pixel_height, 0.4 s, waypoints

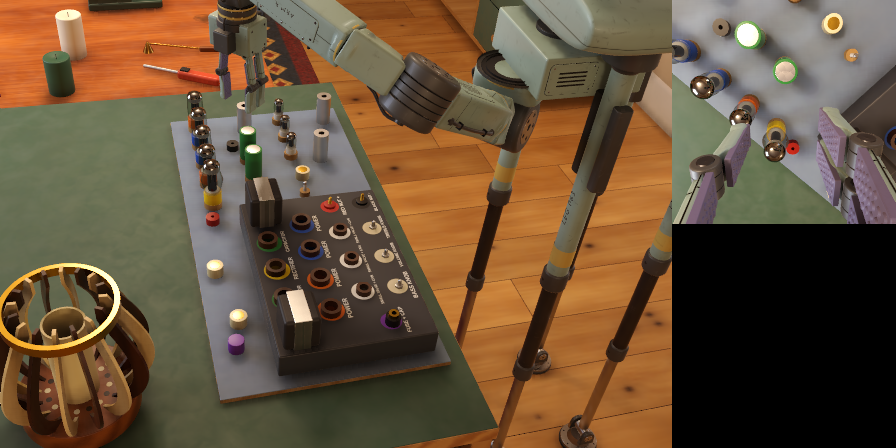R -123 732 1199, 1 100 0, 85 -1 -53, 51. Base. Camera 952, 4 65 76, 100 -6 0

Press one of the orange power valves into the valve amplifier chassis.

R204125146499457501498 B500500500
